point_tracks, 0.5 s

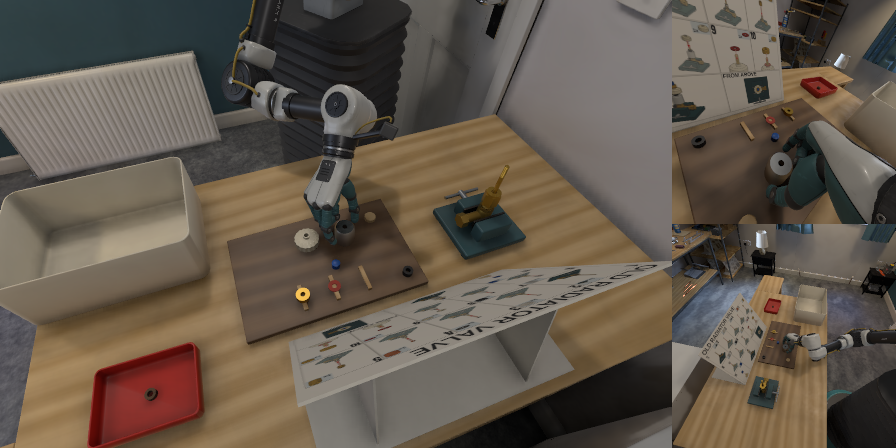R 14 8 677, 26 76 59, -62 60 -51, 36, tips 15 12 124, 15 81 126, 6 43 74, -10 40 66, -21 39 60. Base. Camera 584, -1 -61 -79
0: (325.5, 175.2, 0.606)
1: (350.7, 218.4, 0.692)
2: (333.5, 235.7, 0.663)
3: (0.015, 0.012, 0.124)
4: (0.015, 0.081, 0.126)
5: (0.006, 0.043, 0.074)
6: (-0.010, 0.040, 0.066)
7: (-0.021, 0.039, 0.060)
base: (0.000, 0.000, 0.000)

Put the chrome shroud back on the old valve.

0: (326.3, 178.6, 0.611)
1: (349.7, 222.9, 0.693)
2: (336.0, 236.8, 0.670)
3: (0.015, 0.018, 0.124)
4: (0.015, 0.071, 0.126)
5: (0.006, 0.044, 0.074)
7: (-0.021, 0.039, 0.059)
